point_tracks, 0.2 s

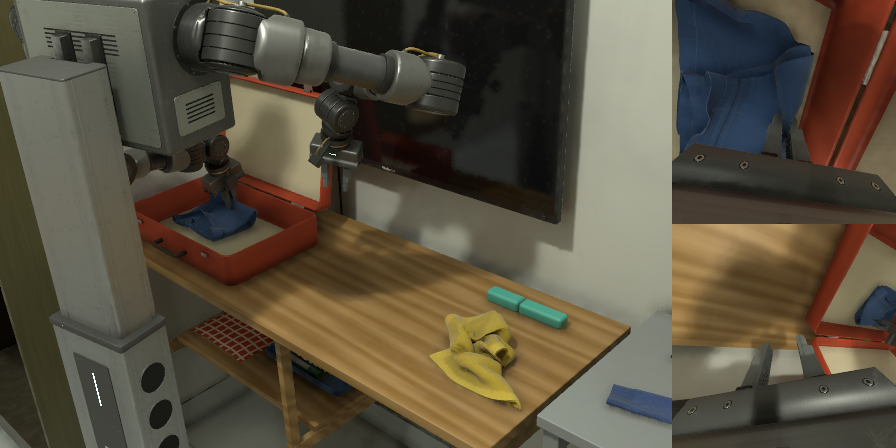R 0 -94 1822, 0 70 72, -95 -22 21, 35. L -292 -58 2220, 17 72 67, 68 -58 45, 7. Base. Camera 1727, -7 -89 -44
0: (335.4, 141.7, 1.736)
1: (346.6, 184.5, 1.817)
2: (323.7, 179.5, 1.828)
10: (218.9, 169.3, 2.139)
11: (234.1, 199.5, 2.226)
12: (226.9, 205.1, 2.214)
base: (0.000, 0.000, 0.000)

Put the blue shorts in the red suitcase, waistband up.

0: (335.5, 141.7, 1.736)
1: (346.7, 184.5, 1.817)
2: (323.8, 179.5, 1.828)
10: (219.3, 171.3, 2.145)
11: (234.3, 201.9, 2.230)
12: (227.8, 206.8, 2.219)
